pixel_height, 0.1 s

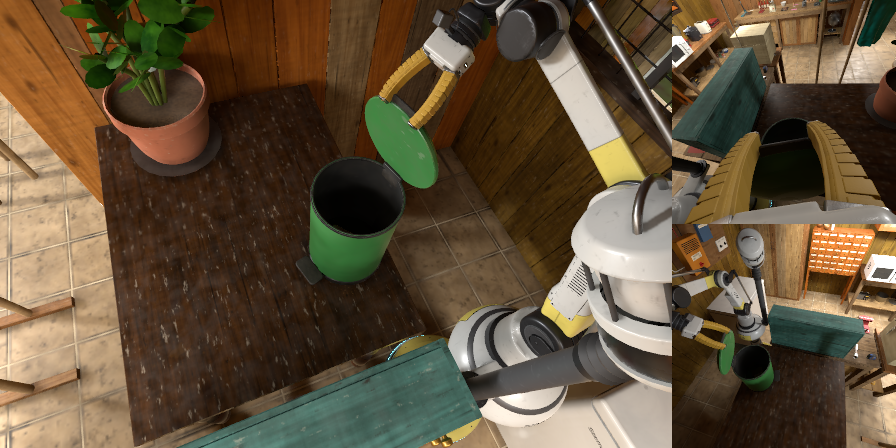R 169 558 572, -58 67 -46, -61 0 79, 69. Camera 1157, 7 88 48, 100 -7 0

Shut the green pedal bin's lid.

R379125587502500498490
